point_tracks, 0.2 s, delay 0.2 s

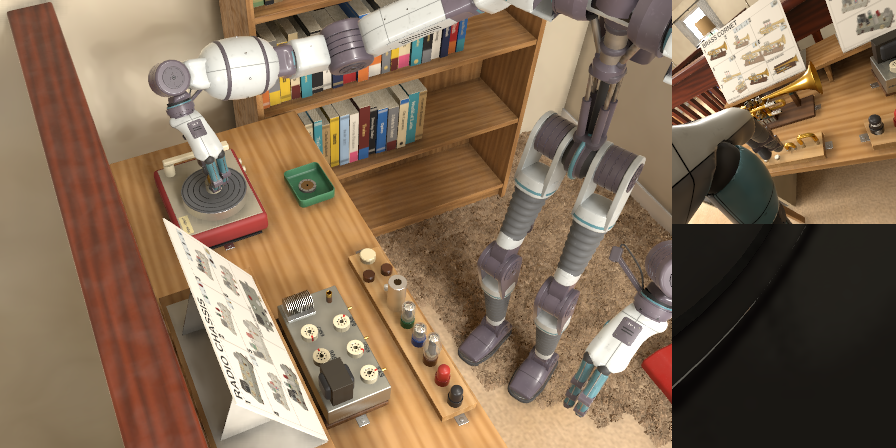R -299 -117 1789, -1 66 75, 54 64 -55, 34, tips 22 31 153, 34 85 154, 9 85 154. L 468 276 1342, 1 66 75, 68 -55 48, 119, tips 21 14 152, 30 -130 154, 6 -130 154. Base. Camera 1404, 0 -66 -75
0: (204.7, 137.4, 1.699)
1: (205.6, 167.9, 1.804)
2: (215.7, 181.3, 1.775)
3: (0.022, 0.031, 0.153)
4: (0.034, 0.085, 0.154)
5: (0.009, 0.085, 0.154)
10: (612.1, 339.4, 1.253)
11: (613.2, 351.3, 1.376)
12: (573.9, 401.5, 1.309)
13: (0.021, 0.014, 0.152)
14: (0.030, -0.130, 0.154)
15: (0.006, -0.130, 0.154)
base: (0.000, 0.000, 0.000)

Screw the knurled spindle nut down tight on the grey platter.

0: (204.0, 136.2, 1.697)
1: (201.6, 169.4, 1.796)
2: (219.5, 177.6, 1.778)
3: (0.022, 0.030, 0.153)
10: (612.5, 339.7, 1.253)
11: (613.4, 351.5, 1.376)
12: (574.1, 401.8, 1.309)
